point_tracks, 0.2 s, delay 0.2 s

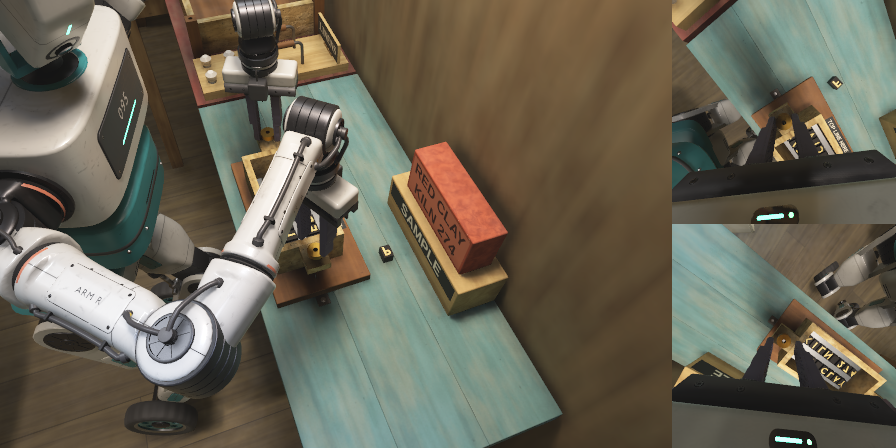R -35 26 832, -3 58 82, -75 -55 36, 39. L -140 -186 1017, -3 57 82, 100 7 -2, 29. Base. Camera 845, 3 -57 -82
0: (313.6, 193.5, 0.734)
1: (327.4, 248.4, 0.822)
2: (301.4, 228.6, 0.843)
10: (261.2, 84.8, 0.919)
11: (278.6, 132.7, 1.017)
12: (254.7, 131.0, 1.017)
base: (0.000, 0.000, 0.000)

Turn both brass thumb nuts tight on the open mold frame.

0: (314.2, 204.3, 0.756)
1: (327.5, 256.8, 0.844)
2: (302.2, 237.2, 0.865)
10: (261.3, 85.1, 0.919)
11: (271.6, 132.5, 1.017)
12: (261.8, 131.8, 1.018)
